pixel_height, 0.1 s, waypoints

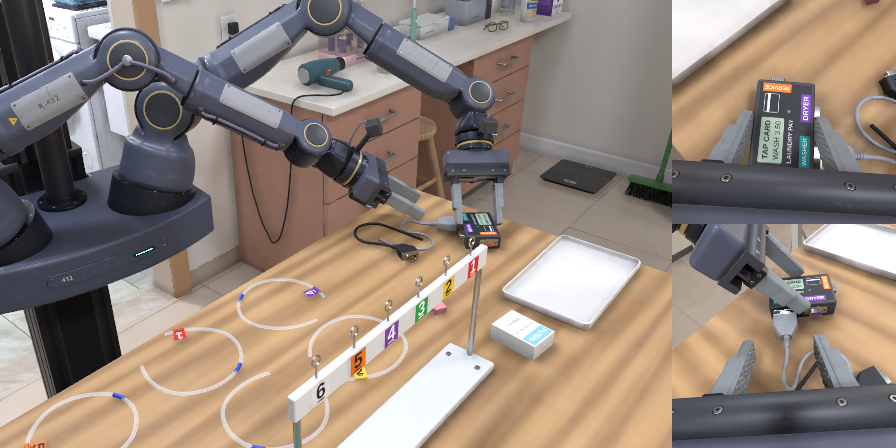R 138 550 1078, 85 53 2, 2 0 -100, 56. L 251 570 1059, 1 77 -64, -100 0 -2, 59. Camera 605, 0 48 88, 100 0 0

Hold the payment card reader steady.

R414203055 L478217035500500500490
